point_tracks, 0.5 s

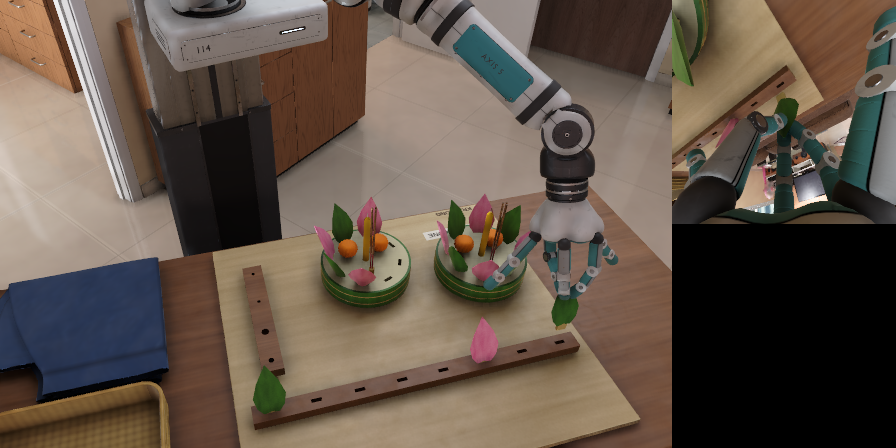R 365 101 907, 10 95 30, 22 27 -94, 5, tips 0 -7 147, 113 -37 129, 7 9 147, -7 10 147, -111 -36 131. Base. Camera 818, -1 -75 -67
0: (565.2, 214.6, 0.872)
1: (559.3, 283.7, 0.919)
2: (568.4, 289.4, 0.896)
3: (0.000, -0.007, 0.147)
4: (0.113, -0.037, 0.129)
5: (0.007, 0.009, 0.147)
6: (-0.007, 0.010, 0.147)
7: (-0.111, -0.036, 0.131)
base: (0.000, 0.000, 0.000)

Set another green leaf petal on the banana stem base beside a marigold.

0: (540.5, 157.6, 0.853)
1: (527.8, 230.8, 0.901)
2: (531.1, 235.1, 0.882)
3: (0.000, -0.001, 0.143)
5: (0.003, 0.005, 0.144)
6: (-0.004, 0.006, 0.145)
7: (-0.113, -0.037, 0.129)
